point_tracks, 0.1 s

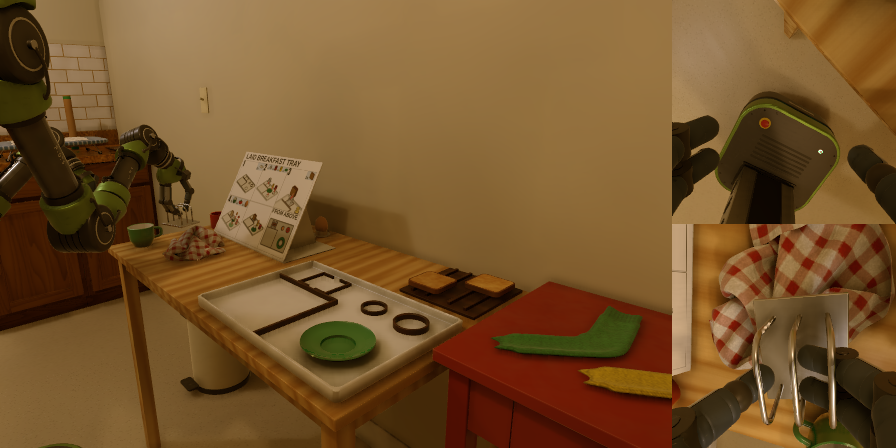R -462 -46 1362, 11 91 41, -52 40 -75, 15, tips 0 -15 145, 12 17 147, -12 17 146. L -707 -1 1291, 2 96 26, 99 2 -15, 84, tips 0 51 145, 12 -50 147, -12 -50 147. Base. Camera 1201, -2 -96 -27
0: (169.8, 169.2, 1.313)
1: (184.7, 205.4, 1.375)
2: (175.6, 209.8, 1.349)
3: (0.000, -0.015, 0.145)
4: (0.012, 0.017, 0.147)
5: (-0.012, 0.017, 0.146)
10: (78.0, 180.7, 1.260)
11: (101.7, 223.1, 1.283)
12: (68.6, 222.2, 1.299)
13: (0.000, 0.051, 0.145)
14: (0.012, -0.050, 0.147)
15: (-0.012, -0.050, 0.147)
base: (0.000, 0.000, 0.000)

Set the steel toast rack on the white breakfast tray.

0: (166.7, 171.0, 1.251)
1: (180.1, 209.9, 1.307)
2: (174.6, 212.6, 1.291)
3: (0.000, -0.010, 0.143)
4: (0.012, 0.013, 0.146)
5: (-0.012, 0.013, 0.145)
10: (78.0, 180.7, 1.260)
11: (101.8, 223.1, 1.283)
12: (68.5, 222.2, 1.299)
